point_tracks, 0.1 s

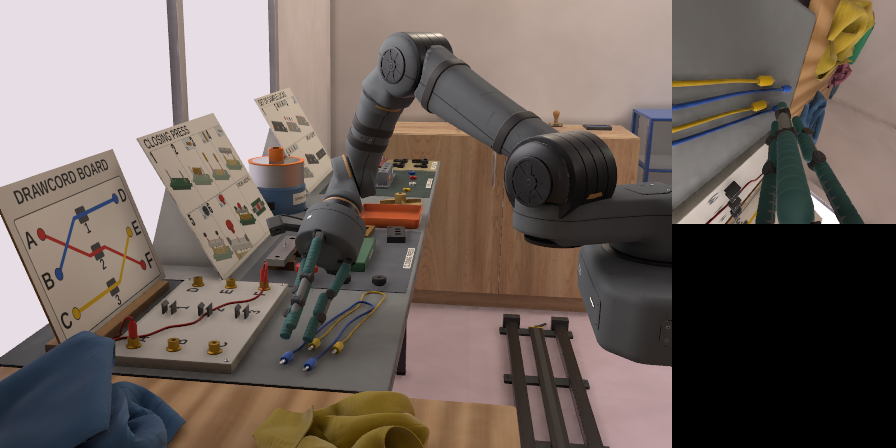R -56 148 1093, -28 76 -58, 71 -24 -66, 25. Base. Camera 457, 0 -97 -25
0: (320.8, 260.0, 1.163)
1: (285.4, 328.8, 1.108)
2: (306.7, 324.0, 1.078)
base: (0.000, 0.000, 0.000)

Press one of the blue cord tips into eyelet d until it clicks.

0: (315.8, 267.5, 1.153)
1: (279.7, 337.2, 1.099)
2: (301.0, 332.8, 1.069)
